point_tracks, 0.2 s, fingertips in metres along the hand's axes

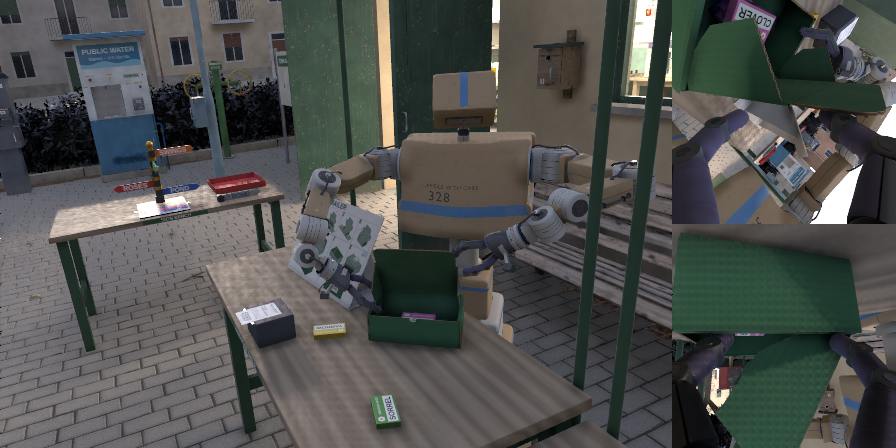R 111 208 1423, 83 53 19, 4 -40 92, 85, tips 0 -53 146, 0 49 147. L 322 101 1318, -74 42 52, -67 -49 -56, 62, tips 0 39 146, 0 -39 147. Base. Camera 800, -8 -94 -33
0: (339.4, 275.4, 1.400)
1: (375.4, 307.4, 1.375)
2: (374.1, 287.6, 1.471)
3 thumb: (0.000, -0.053, 0.146)
4 index: (0.000, 0.049, 0.147)
10: (501.1, 243.3, 1.255)
11: (450.4, 254.8, 1.295)
12: (467.2, 268.7, 1.340)
13 thumb: (0.000, 0.039, 0.146)
14 index: (0.000, -0.039, 0.147)
base: (0.000, 0.000, 0.000)

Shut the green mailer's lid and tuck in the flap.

0: (340.2, 277.5, 1.405)
1: (375.9, 311.1, 1.372)
2: (374.5, 289.4, 1.481)
4 index: (0.000, 0.063, 0.147)
10: (501.0, 246.0, 1.264)
11: (449.3, 251.8, 1.289)
12: (460.8, 264.5, 1.348)
14 index: (0.000, -0.040, 0.147)
